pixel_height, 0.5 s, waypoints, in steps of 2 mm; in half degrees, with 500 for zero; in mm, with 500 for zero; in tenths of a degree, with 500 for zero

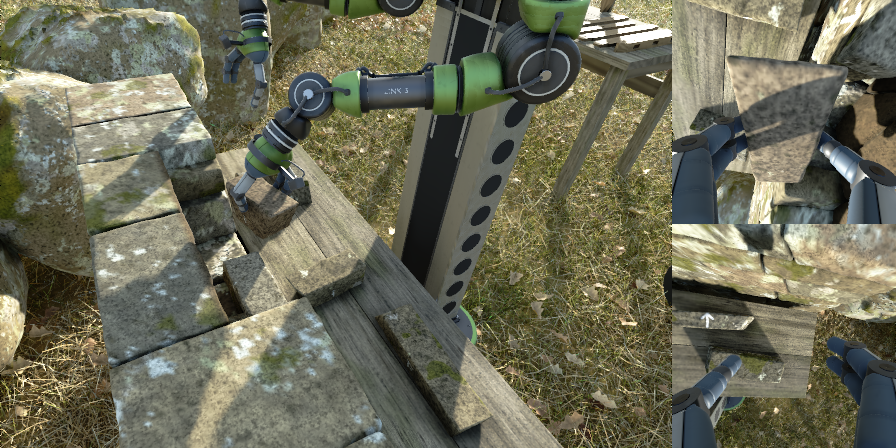R -208 460 1030, -31 95 -2, -64 -19 74, 94, tips 0 -56 145, 12 55 147, -12 54 147. L -120 525 676, -21 96 19, -74 -3 -67, 63, tips 0 38 145, 12 -42 147, -12 -41 147. Base. Camera 1389, 3 65 76, 100 -5 0

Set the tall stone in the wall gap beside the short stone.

R242088464500500500499i500500500m500501500 L229216420500528502485t500470491i500525496m500526495 B500500500
